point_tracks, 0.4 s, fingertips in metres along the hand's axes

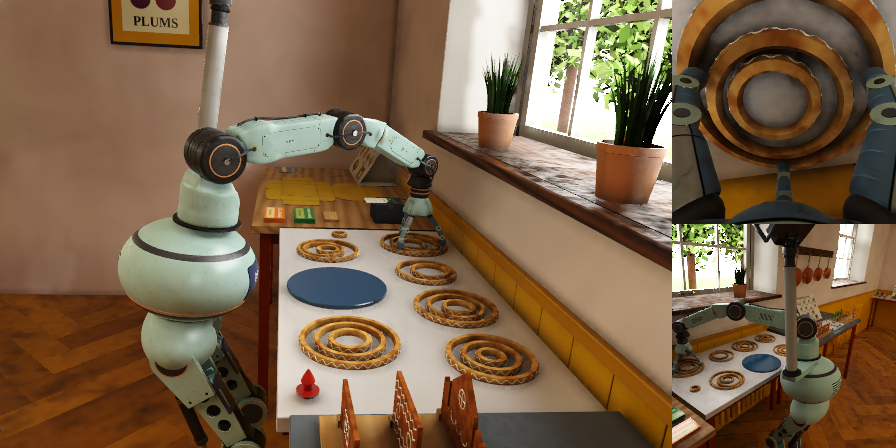R 259 54 1810, -5 96 27, 61 -18 77, 142, tips 0 -90 142, 78 45 142, -79 45 142. Base. Camera 1359, 5 -96 -28
0: (417.4, 204.1, 1.777)
1: (401.1, 244.9, 1.747)
2: (426.0, 234.7, 1.872)
3 thumb: (0.000, -0.090, 0.142)
4 index: (0.078, 0.045, 0.142)
5 middle: (-0.079, 0.045, 0.142)
base: (0.000, 0.000, 0.000)

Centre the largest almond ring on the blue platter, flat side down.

0: (417.3, 208.0, 1.780)
1: (400.7, 248.7, 1.750)
2: (425.5, 238.4, 1.875)
5 middle: (-0.075, 0.044, 0.143)
